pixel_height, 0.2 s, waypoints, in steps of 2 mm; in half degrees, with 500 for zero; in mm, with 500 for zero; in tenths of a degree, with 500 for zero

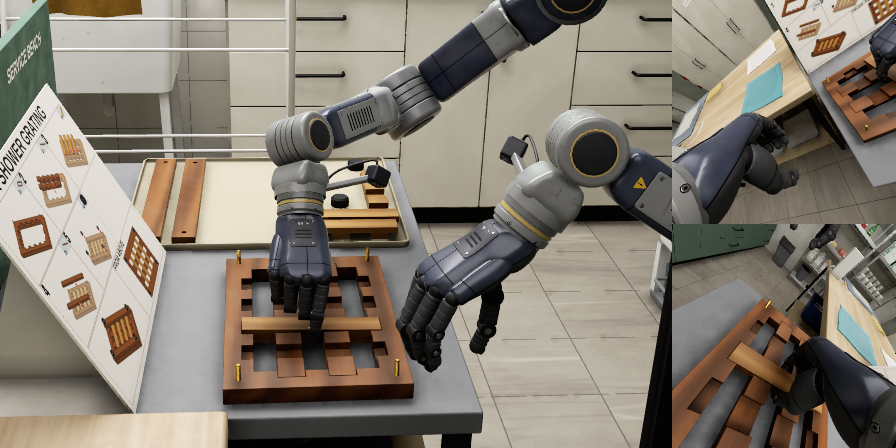R -19 642 1131, -2 100 -1, 8 -1 -100, 16, tips 15 26 124, 15 68 125, 6 45 63, -10 43 56, -22 41 51. L 124 521 880, 0 100 0, 98 0 22, 41, tips 15 -19 124, 21 -75 125, 4 -75 125, -12 -75 122, -27 -78 109. Base. Camera 1545, 1 41 91, 100 -2 0

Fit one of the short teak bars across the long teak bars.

R311325450500501500485t501508498i501492498m500499501r500499500l500500500 L450343512500500500499t500500500i500500500m500500500r500500500l500500500 B501500500
